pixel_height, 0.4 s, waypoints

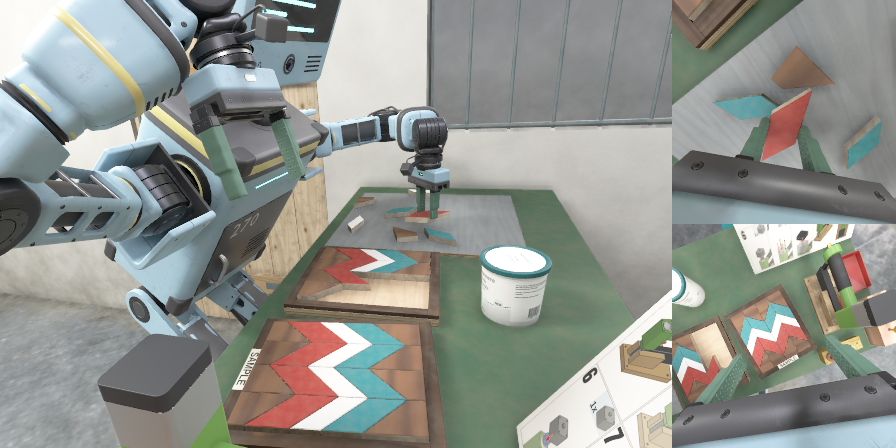R -87 112 453, 26 94 -21, -43 -8 -90, 110. L 216 372 1003, -1 100 1, -45 -1 89, 40. Base. Camera 444, -3 36 93, 100 7 0

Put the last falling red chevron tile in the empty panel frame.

R267176331 L396232072500497500496 B500500500
